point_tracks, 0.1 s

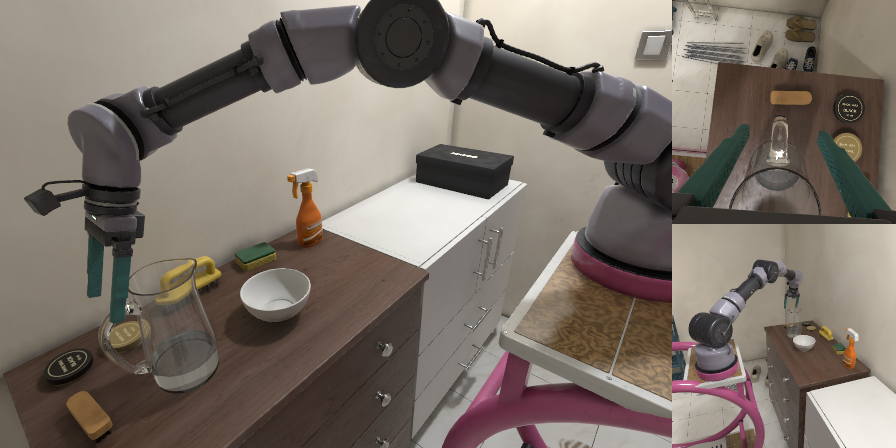R -340 113 554, -18 96 21, -75 -27 61, 80. Camera 1367, -4 -89 -45
0: (109.3, 221.3, 0.530)
1: (117.8, 313.7, 0.524)
2: (92.4, 286.8, 0.585)

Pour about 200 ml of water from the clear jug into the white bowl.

0: (111.4, 238.4, 0.536)
1: (121.2, 329.7, 0.531)
2: (94.0, 302.4, 0.590)
